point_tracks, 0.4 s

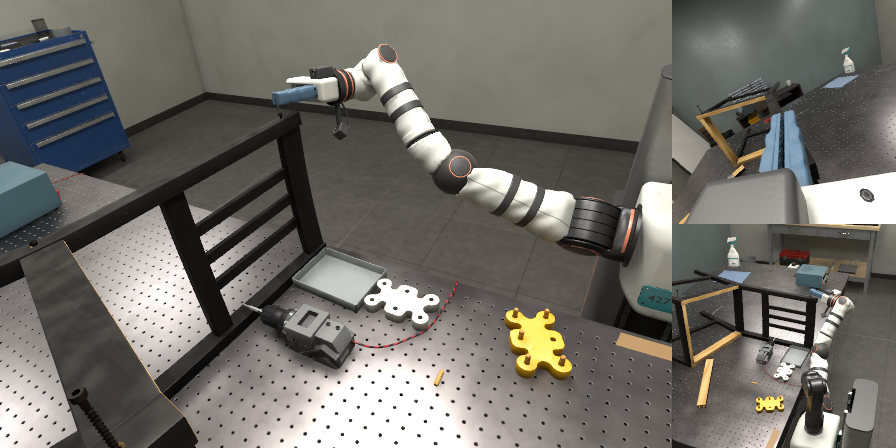R -101 -233 823, -79 32 -53, -61 -26 75, 3. Camera 627, -10 -82 -56
0: (331.5, 86.8, 0.887)
1: (283.5, 97.4, 0.815)
2: (277.1, 96.8, 0.832)

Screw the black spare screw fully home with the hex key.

0: (332.0, 87.8, 0.888)
1: (283.4, 98.4, 0.817)
2: (277.9, 97.8, 0.832)
